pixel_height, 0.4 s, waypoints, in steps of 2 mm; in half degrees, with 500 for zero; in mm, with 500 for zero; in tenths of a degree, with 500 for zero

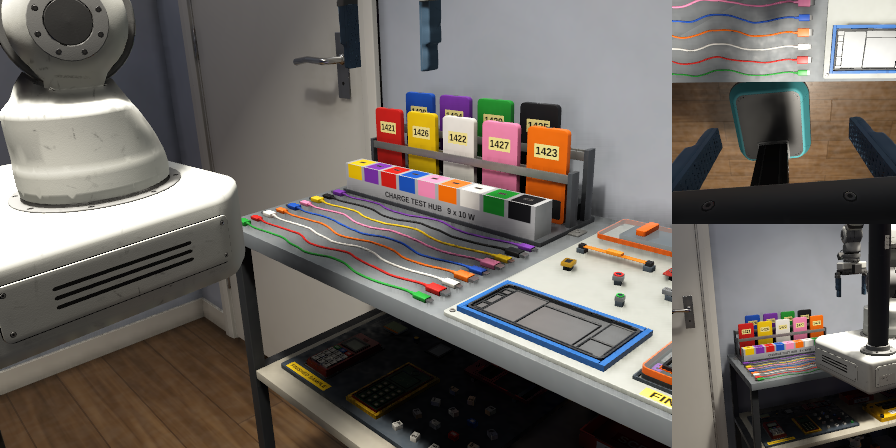R 57 71 766, 0 100 0, 69 0 -72, 110. Base. Camera 1152, -2 34 94, 100 7 0

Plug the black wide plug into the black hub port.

R391145488
